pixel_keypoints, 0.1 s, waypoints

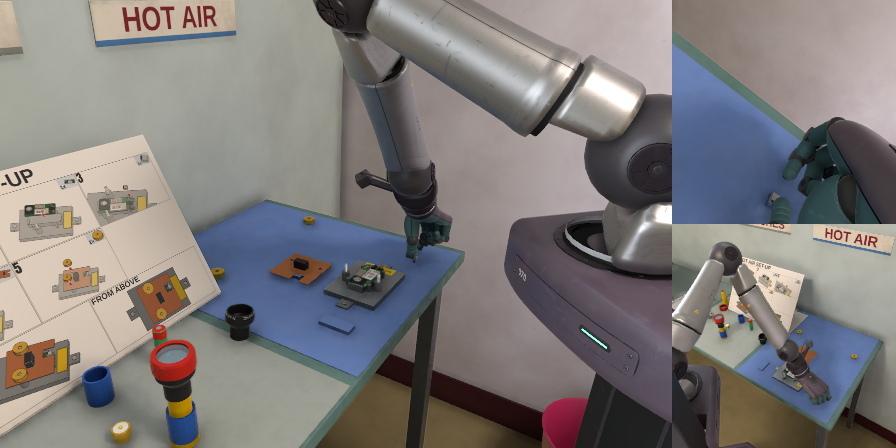R 164 61 1017, -2 91 42, 51 -35 79, 8, tips 17 31 106, 18 63 108, 6 44 74, -10 40 66, -22 39 60. Base. Camera 1273, 2 -91 -42

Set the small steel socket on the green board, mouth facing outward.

R584467500576555498583545502t500500500i500500500m500501500r500500500l500500500 B500500500
